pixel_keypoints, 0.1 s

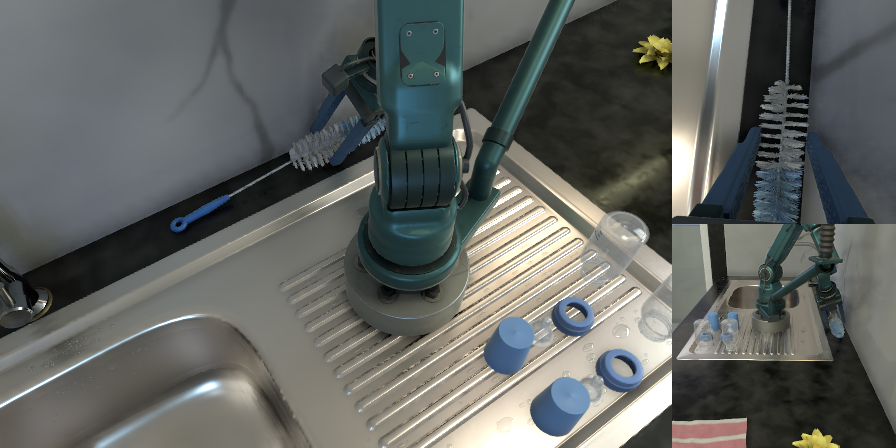R -12 -122 740, -44 48 76, -51 -83 23, 48. Camera 546, -5 -61 -79

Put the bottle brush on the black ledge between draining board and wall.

R534286489506399490483344490
